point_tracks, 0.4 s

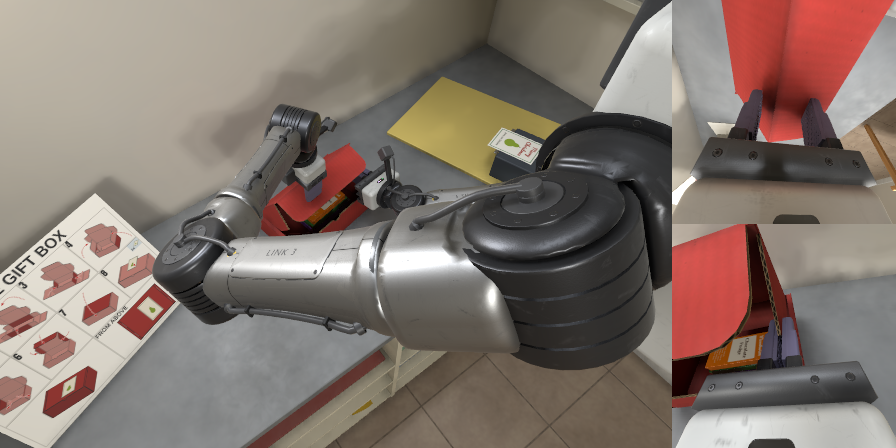R 48 -121 1005, -65 -48 59, 74 -58 35, 2. L -69 -83 881, 1 49 87, 70 62 -36, 50. Base. Camera 880, -8 -55 -83
0: (391.3, 194.8, 0.934)
1: (351.7, 175.3, 1.001)
2: (358.3, 170.4, 1.008)
10: (297.3, 146.9, 0.776)
11: (314.0, 193.5, 0.868)
12: (291.6, 174.2, 0.893)
base: (0.000, 0.000, 0.000)

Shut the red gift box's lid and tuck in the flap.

0: (391.1, 194.5, 0.933)
1: (351.8, 174.8, 1.000)
2: (357.9, 170.4, 1.007)
10: (304.9, 163.0, 0.798)
11: (302.4, 190.9, 0.909)
12: (295.3, 183.4, 0.912)
